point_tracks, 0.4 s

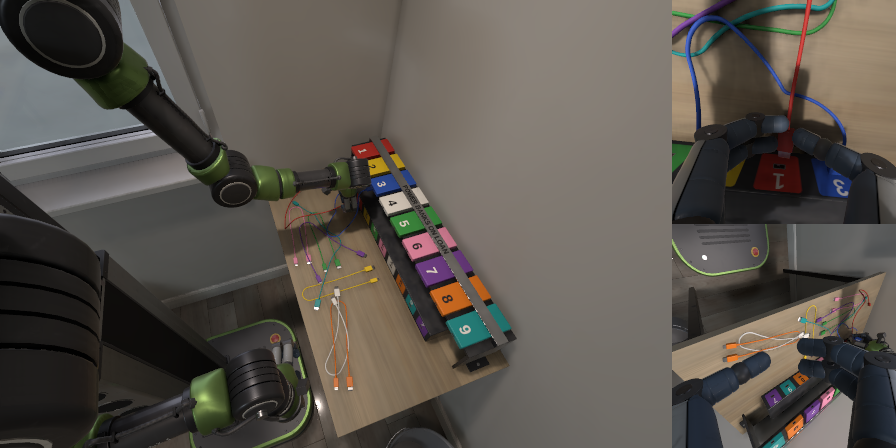R -89 299 690, 4 0 100, -27 -96 1, 25, tips 0 -21 130, 12 21 131, -12 21 131. L 33 -62 1121, -1 59 80, -35 -75 56, 8, tips 0 16 128, 12 -4 131, -12 -12 131. Base. Camera 910, 1 -58 -82
0: (281.9, 391.8, 0.570)
1: (296.5, 372.3, 0.690)
2: (290.8, 352.2, 0.690)
3: (0.000, -0.021, 0.130)
4: (0.012, 0.021, 0.131)
5: (-0.012, 0.021, 0.131)
10: (345.6, 181.2, 1.024)
11: (343.0, 202.5, 1.128)
12: (345.9, 208.2, 1.113)
13: (0.000, 0.016, 0.128)
14: (0.012, -0.004, 0.131)
15: (-0.012, -0.012, 0.131)
base: (0.000, 0.000, 0.000)

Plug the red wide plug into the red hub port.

0: (281.6, 392.0, 0.570)
1: (296.2, 372.4, 0.690)
2: (290.6, 352.3, 0.690)
10: (347.0, 182.4, 1.029)
11: (345.2, 204.3, 1.131)
12: (347.1, 208.5, 1.120)
13: (0.000, 0.013, 0.127)
14: (0.012, 0.000, 0.129)
15: (-0.012, -0.009, 0.129)
